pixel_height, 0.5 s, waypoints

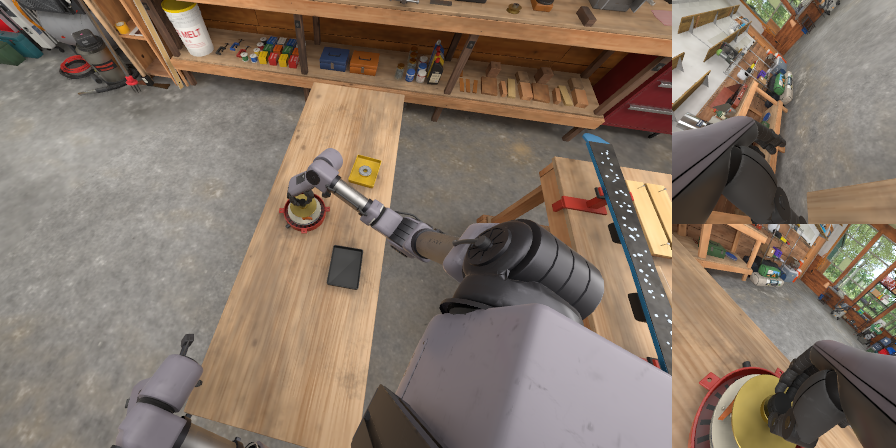R -127 736 427, 0 100 0, -100 0 -6, 21, tips 15 28 124, 22 64 125, 5 64 124, -11 40 61, -27 38 56. L -406 672 -144, -4 97 -23, 97 9 21, 96, tips 15 12 123, 26 -105 124, 5 -106 125, -16 -106 122, -40 -102 103. Base. Camera 831, 0 91 41, 100 0 0

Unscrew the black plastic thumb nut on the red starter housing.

R301201095500461500485t502524492i499488497m500488496r500501495l500501497 L170389159
